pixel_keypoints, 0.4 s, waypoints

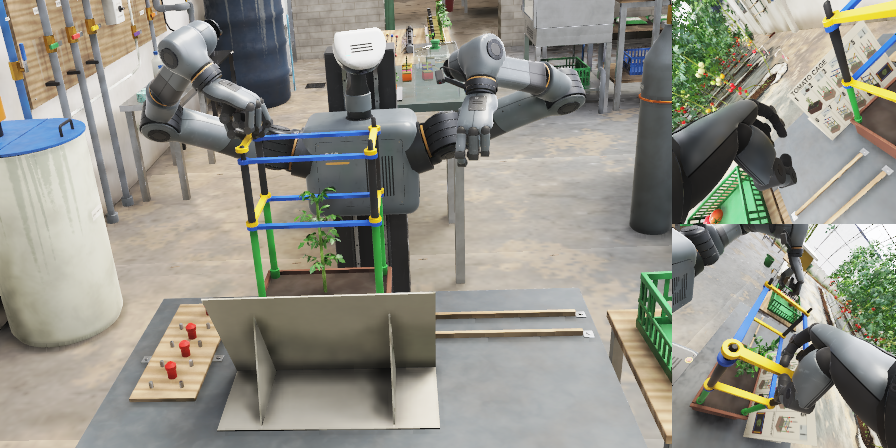R -174 -170 1503, 13 91 39, 95 0 -31, 2, tips 17 32 107, 25 56 109, 6 45 64, -14 42 57. L 268 -122 1482, 9 91 40, 27 -41 87, 14, tips 17 -25 107, 26 -68 109, 6 -43 75, -13 -40 67. Base. Camera 910, -8 -91 -40

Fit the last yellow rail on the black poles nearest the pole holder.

R405298504412384503419384505t503513495i499487491m500500500r500499500 L631321500633403502631413498t500500500i500500500m500500499r500500500 B500500500
